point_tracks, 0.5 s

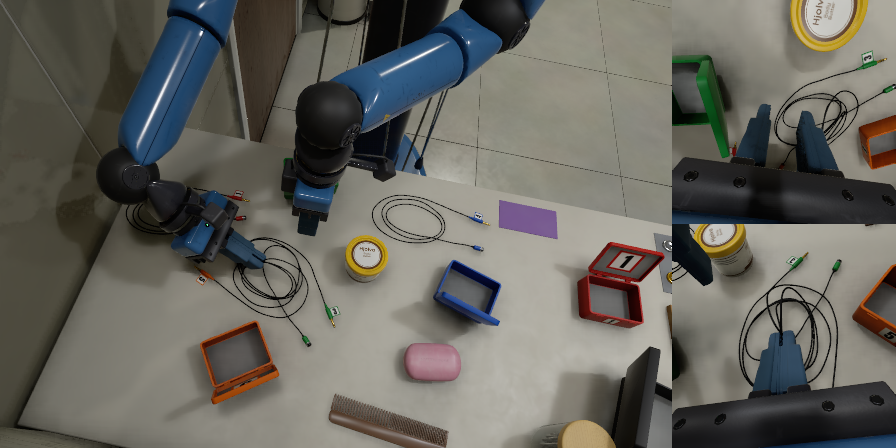R -130 56 714, 63 53 57, -29 84 -46, 2. L -41 -10 698, -15 50 85, -14 84 -52, 30. Base. Camera 714, 8 -46 -89
0: (191.8, 217.7, 0.646)
1: (255.4, 252.6, 0.719)
2: (250.3, 264.6, 0.709)
10: (317.4, 169.9, 0.596)
11: (305.9, 230.2, 0.686)
12: (311.2, 203.6, 0.711)
base: (0.000, 0.000, 0.000)

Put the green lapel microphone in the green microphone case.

0: (184.3, 218.2, 0.650)
1: (252.3, 252.2, 0.715)
2: (246.6, 265.0, 0.705)
10: (283.0, 179.7, 0.601)
11: (281.3, 236.0, 0.695)
12: (287.6, 206.8, 0.720)
